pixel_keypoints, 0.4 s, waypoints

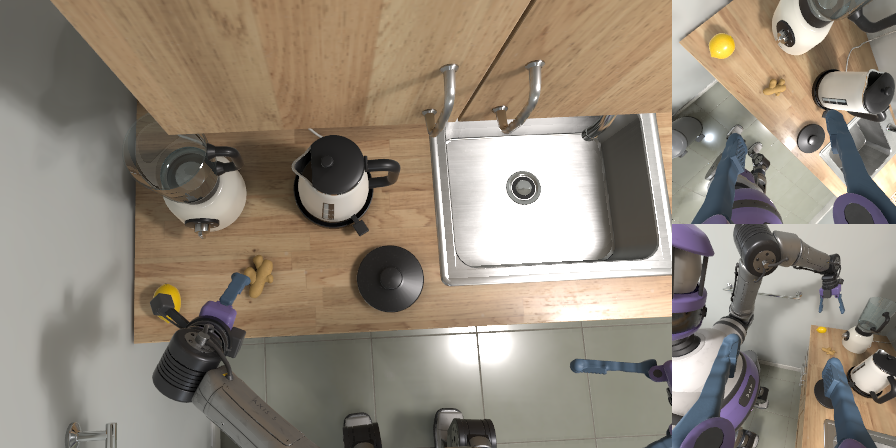R 315 230 676, -89 30 35, -15 -91 38, 100. L -173 142 905, 6 -17 98, 34 -92 -18, 97. Camera 1247, 1 -17 -99

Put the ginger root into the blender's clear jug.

R861754500 L381650579421582571377646566
